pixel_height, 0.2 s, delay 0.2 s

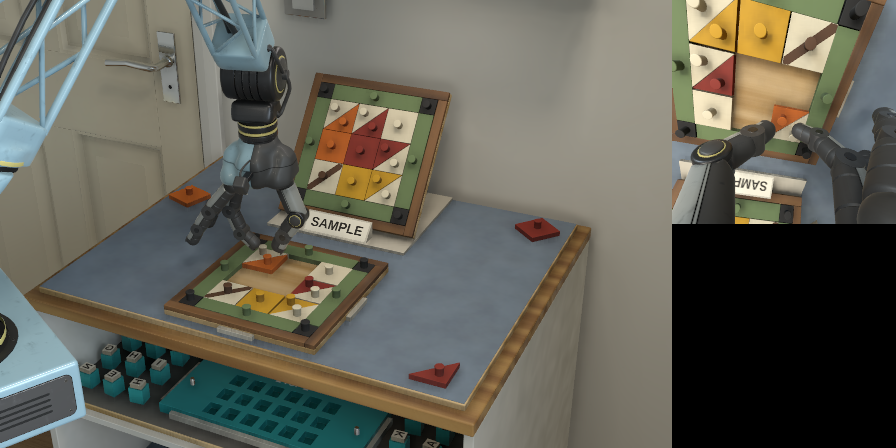R -129 790 1455, 1 100 1, -96 0 29, 20, tips 0 -23 176, 30 111 168, 0 20 178, -30 110 168. Base. Camera 864, -1 47 88, 100 2 0

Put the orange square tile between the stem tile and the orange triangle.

R248219081500500500501t500500500i500513490m500501500r500513490 B500500500
